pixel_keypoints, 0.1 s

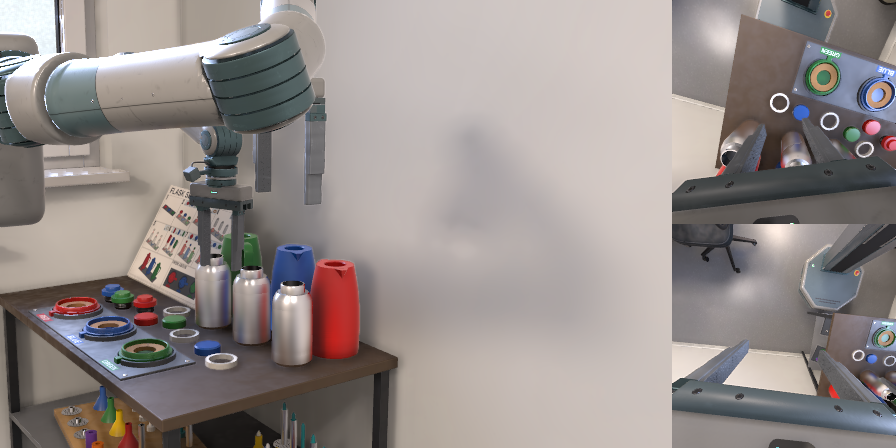R -73 -51 1223, -2 98 18, -58 -16 80, 128. L -243 81 1727, -3 98 19, -89 -11 45, 67. Base. Camera 626, 2 -98 -19

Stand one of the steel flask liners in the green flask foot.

R451327500 L414474501397553501431562501 B500500500
